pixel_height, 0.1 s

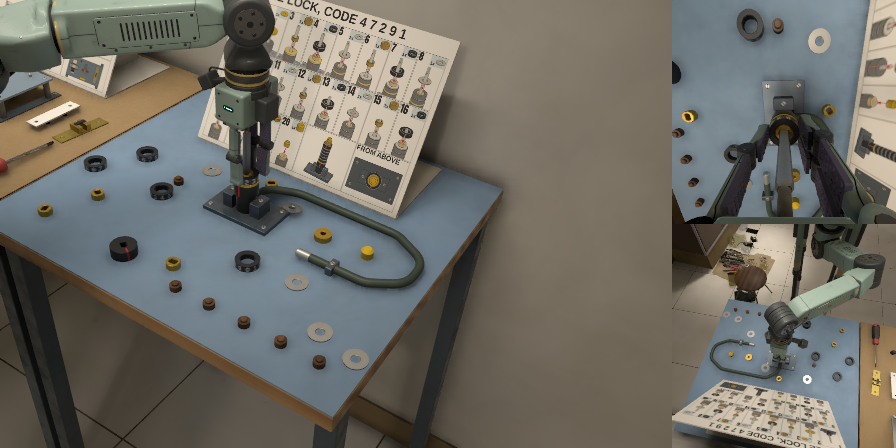R -91 592 896, 0 100 0, 54 0 84, 36. Base. Camera 679, 5 61 79, 100 -8 0

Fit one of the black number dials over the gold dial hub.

R246167086500501500511 B500500500
